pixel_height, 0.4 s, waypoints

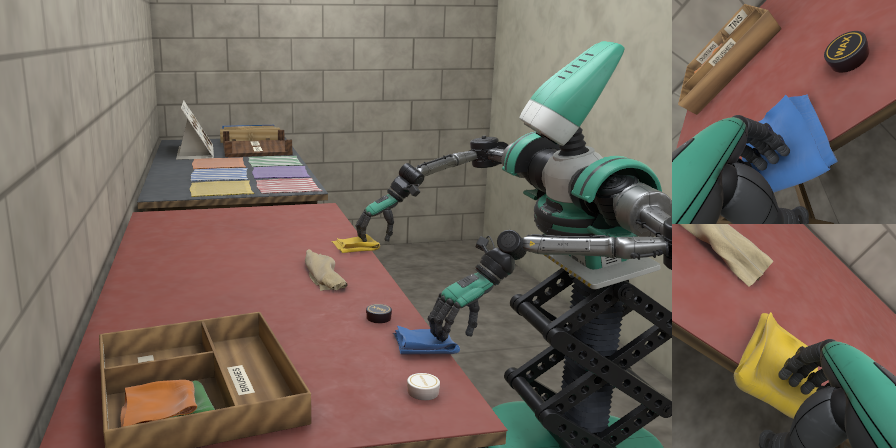R 126 617 1981, -4 100 -1, -98 -4 -18, 57, tips 15 12 124, 21 84 125, 5 84 125, -13 82 122, -28 84 110. L 253 617 1307, -5 100 -2, 98 5 22, 56, tips 14 -12 124, 21 -84 126, 4 -83 125, -12 -82 121, -27 -84 110. Base. Camera 641, 0 28 96, 100 0 0

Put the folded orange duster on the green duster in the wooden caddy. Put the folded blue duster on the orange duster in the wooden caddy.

R373241011489500555498t501499500i500497500m499498500r500501500l500500500 L450337011489502553499t500500500i500502499m500500500r500500500l500500500 B500500500
